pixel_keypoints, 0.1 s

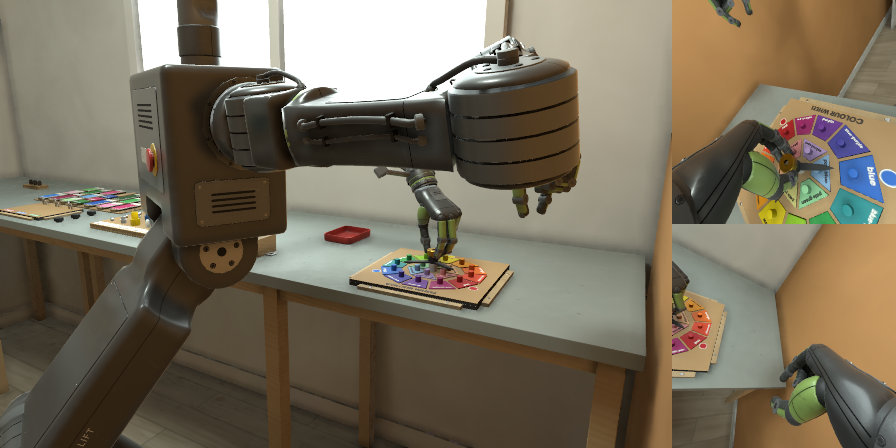R 297 -26 755, 1 97 24, 87 -13 48, 13, tips 15 27 124, 15 67 125, 7 44 74, -10 40 66, -22 39 60. L 214 56 1093, 0 97 23, -52 -20 83, 20, tips 17 -30 124, 24 -66 125, 6 -63 125, -10 -41 57, -21 -41 52. Base. Camera 372, 0 -97 -23

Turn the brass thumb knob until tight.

R701352500688475501701471498t500500500i500500500m500500500r500500500l500500500 L599456500593534494600538504t500474490i498514496m500511496r499499499l500500500 B500500500
